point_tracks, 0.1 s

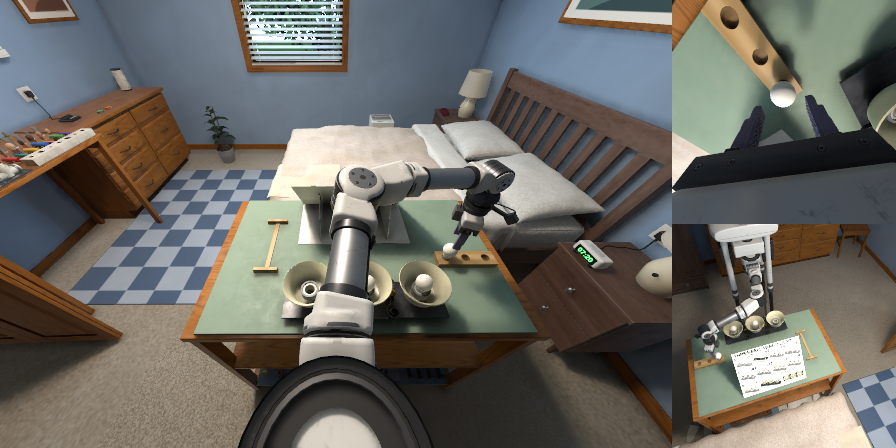R 380 45 698, 0 71 70, -40 64 -65, 58. Base. Head 0 45. Camera 659, 0 -71 -71
0: (473.6, 208.3, 0.614)
1: (457.4, 229.2, 0.723)
2: (456.1, 246.3, 0.673)
base: (0.000, 0.000, 0.000)
head: (-0.001, 0.784)

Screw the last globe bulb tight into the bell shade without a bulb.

0: (473.2, 208.9, 0.616)
1: (457.1, 229.5, 0.725)
2: (455.8, 246.6, 0.675)
